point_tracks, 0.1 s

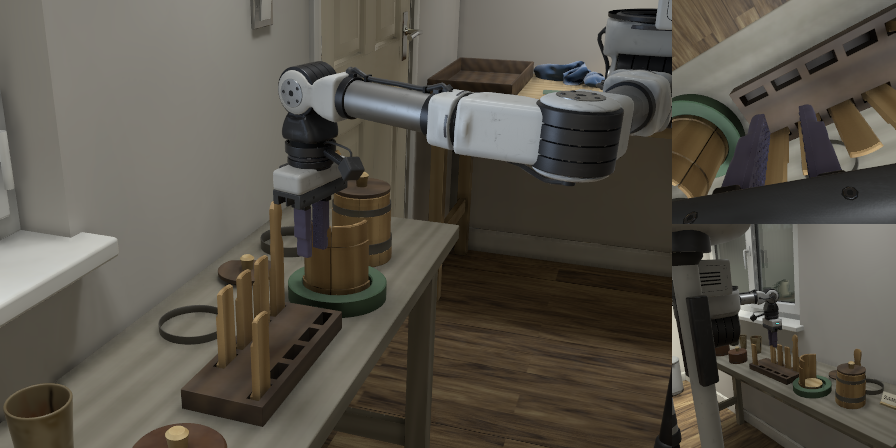R -34 29 1164, 1 93 37, -58 30 -76, 26. Base. Camera 613, 0 -94 -35
0: (309.8, 162.3, 1.120)
1: (321.0, 237.9, 1.181)
2: (301.6, 248.3, 1.146)
base: (0.000, 0.000, 0.000)

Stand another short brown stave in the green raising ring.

0: (297.0, 170.8, 1.085)
1: (313.0, 250.0, 1.140)
2: (284.9, 257.8, 1.116)
